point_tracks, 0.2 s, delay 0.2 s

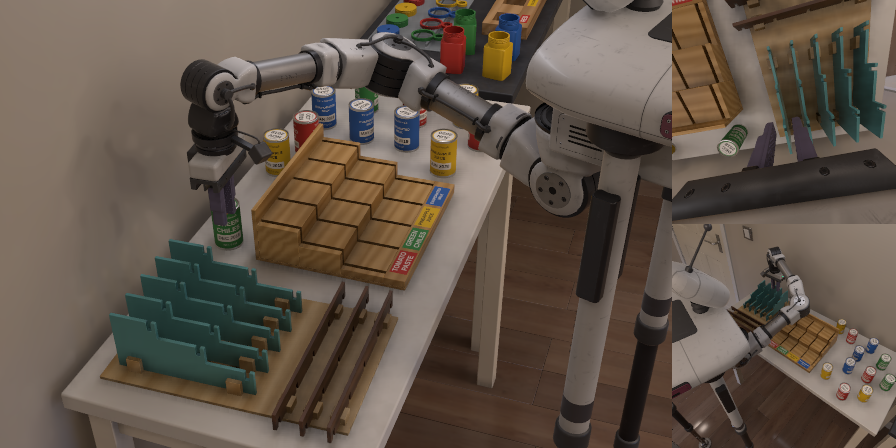R -178 -19 1544, 4 82 57, -31 55 -77, 24. Base. Camera 1056, -3 -82 -57
0: (215.5, 145.8, 1.476)
1: (228.9, 203.5, 1.561)
2: (217.9, 218.4, 1.527)
base: (0.000, 0.000, 0.000)

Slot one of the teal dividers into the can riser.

0: (217.5, 176.7, 1.511)
1: (230.2, 231.5, 1.597)
2: (219.4, 246.6, 1.563)
